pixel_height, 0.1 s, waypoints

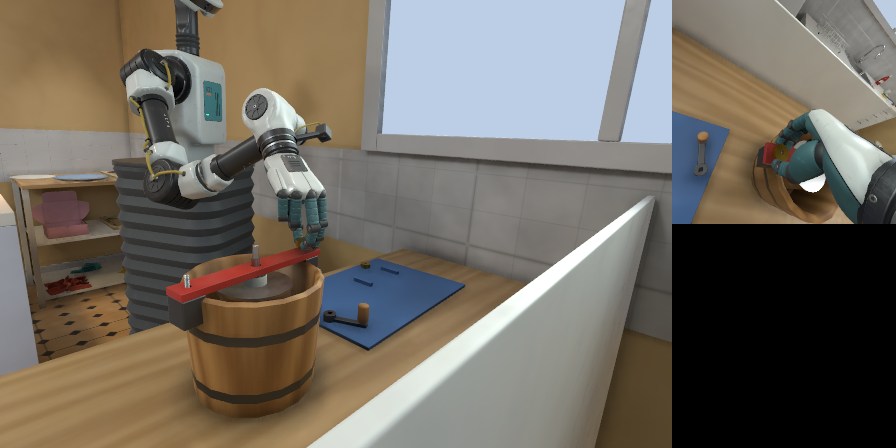R -44 165 584, 1 100 1, 56 0 -83, 20, tips 14 28 125, 24 63 126, 6 63 126, -10 40 60, -21 40 55. Base. Camera 366, 1 23 97, 100 -4 0

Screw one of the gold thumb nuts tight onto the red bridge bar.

R304237201500574501486t502516495i499491497m500493497r500501498l500500498 B500500500
